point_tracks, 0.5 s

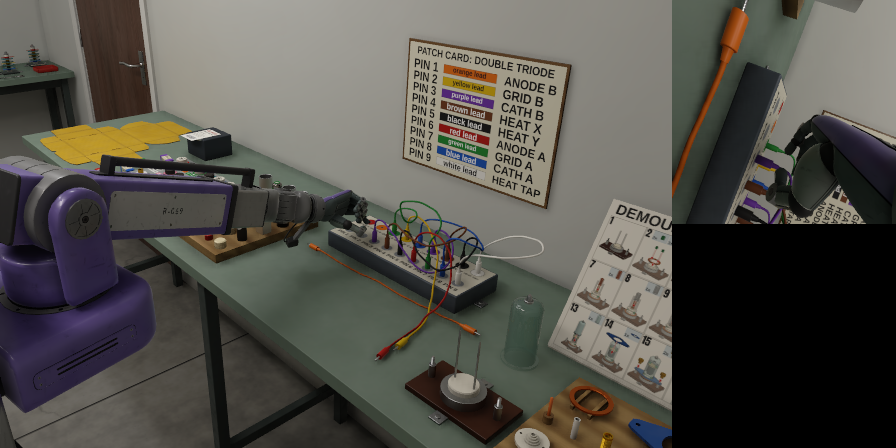R 80 6 1441, 90 43 -2, 23 -46 86, 7, tips 18 29 104, 18 67 105, 6 36 86, -8 31 78, -18 32 70. Base. Camera 708, 1 -90 -43
0: (323.1, 203.9, 1.443)
1: (367.8, 228.2, 1.429)
2: (369.9, 222.9, 1.452)
3: (0.018, 0.029, 0.104)
4: (0.018, 0.067, 0.105)
5: (0.006, 0.036, 0.086)
6: (-0.008, 0.031, 0.078)
7: (-0.018, 0.032, 0.070)
base: (0.000, 0.000, 0.000)

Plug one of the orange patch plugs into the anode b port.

0: (325.9, 183.4, 1.393)
1: (348.1, 228.5, 1.428)
2: (352.4, 221.9, 1.448)
4: (0.017, 0.067, 0.105)
6: (-0.008, 0.031, 0.077)
